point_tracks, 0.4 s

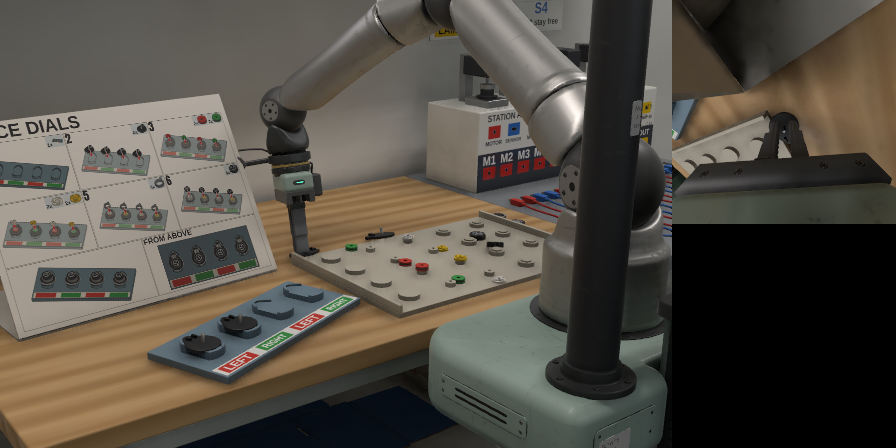R -58 34 1537, 12 98 12, -23 -9 97, 14. Base. Camera 507, 0 -96 -29
0: (290.4, 171.6, 1.522)
1: (301.8, 244.8, 1.521)
2: (297.9, 242.5, 1.553)
base: (0.000, 0.000, 0.000)

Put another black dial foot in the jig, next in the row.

0: (290.5, 171.5, 1.522)
1: (301.0, 244.3, 1.527)
2: (298.7, 242.9, 1.547)
